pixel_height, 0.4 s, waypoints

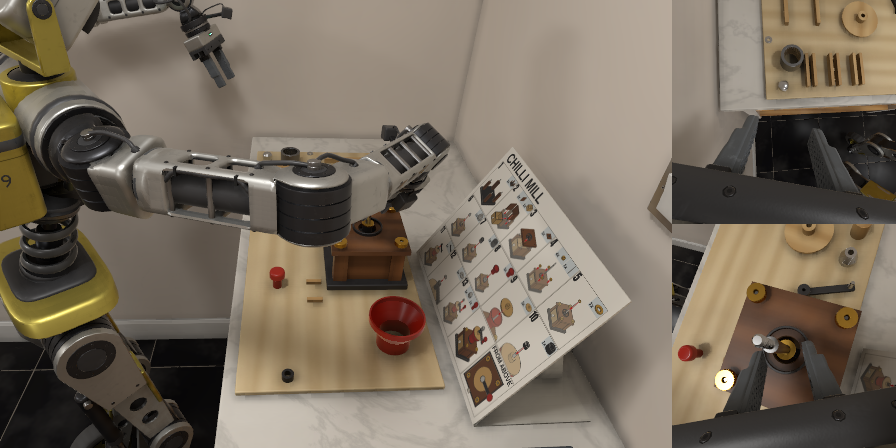R 104 550 814, -28 87 41, 83 0 56, 38. L -254 482 1278, 46 88 -9, -19 0 -98, 52. Camera 706, 3 58 81, 100 -6 0

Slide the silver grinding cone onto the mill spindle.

R381175240500503500500 L224077224
